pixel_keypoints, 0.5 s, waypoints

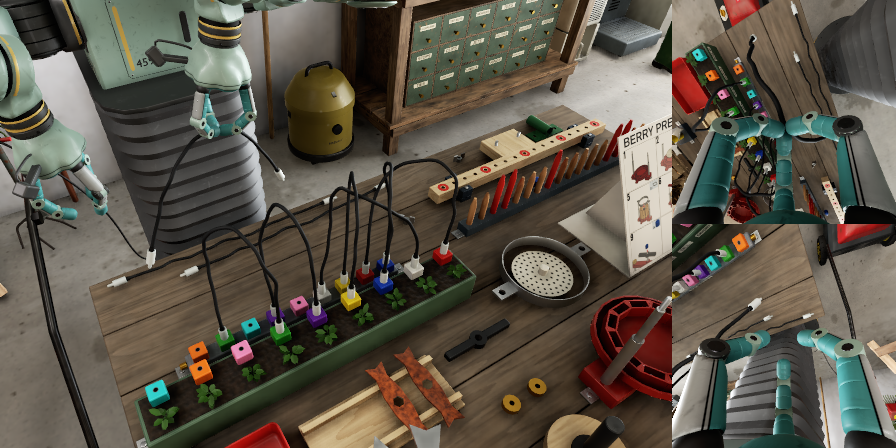R -392 -33 769, 10 66 75, -90 -25 35, 37, tips 0 -27 146, 23 13 147, -23 13 147. L -193 -146 791, -17 78 61, -58 -58 57, 3, tips 0 11 133, 6 -5 132, -9 -5 133. Base. Camera 802, 0 -72 -70

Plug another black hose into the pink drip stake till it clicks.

R274444563323526557292515554t500500500i500500500m500500500 L383256500379360498383368502t500493496i493505494m510505493 B500500500
